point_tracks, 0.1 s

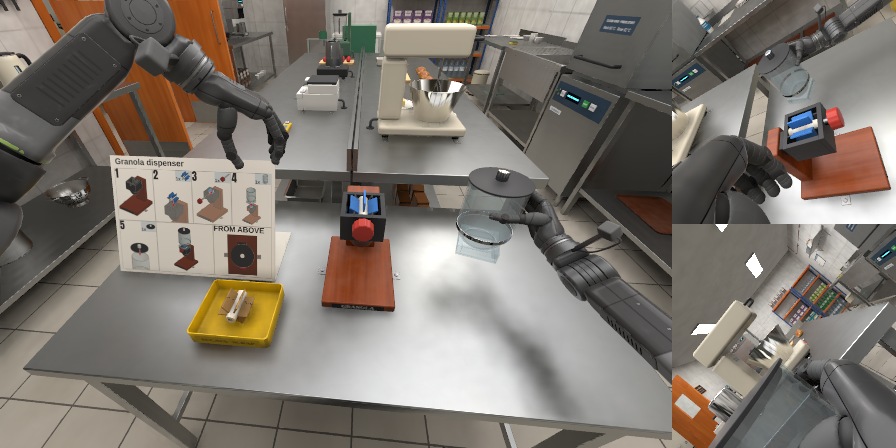R 397 -59 650, -77 -46 45, 64 -58 50, 96, tips 15 -22 118, 21 115 119, 4 114 121, -13 112 119, -28 106 101. L -138 -114 478, 1 77 63, -95 21 -25, 46, tips 15 -16 124, 21 -77 125, 4 -77 125, -13 -78 121, -27 -80 109. Base. Head 5 34. Camera 560, -1 -77 -63
0: (559.8, 221.6, 0.596)
1: (493.8, 212.1, 0.621)
2: (510.4, 185.8, 0.679)
3: (0.015, -0.022, 0.118)
4: (0.021, 0.115, 0.119)
5: (0.004, 0.114, 0.121)
6: (-0.013, 0.112, 0.119)
7: (-0.028, 0.106, 0.101)
10: (240.2, 82.1, 0.402)
11: (236.4, 160.6, 0.470)
12: (274.9, 154.8, 0.486)
13: (0.015, -0.016, 0.124)
14: (0.021, -0.077, 0.125)
15: (0.004, -0.077, 0.125)
16: (-0.013, -0.078, 0.121)
17: (-0.027, -0.080, 0.109)
base: (0.000, 0.000, 0.000)
head: (0.090, 0.597)

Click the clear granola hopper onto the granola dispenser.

0: (560.3, 221.0, 0.595)
1: (494.2, 211.4, 0.619)
2: (510.8, 185.1, 0.677)
3: (0.016, 0.016, 0.125)
4: (0.021, 0.092, 0.125)
5: (0.004, 0.103, 0.123)
6: (-0.012, 0.105, 0.121)
7: (-0.028, 0.104, 0.102)
10: (240.1, 82.1, 0.402)
11: (236.2, 160.7, 0.470)
12: (274.9, 154.8, 0.486)
13: (0.015, -0.016, 0.125)
15: (0.004, -0.078, 0.125)
16: (-0.013, -0.077, 0.121)
17: (-0.027, -0.079, 0.109)
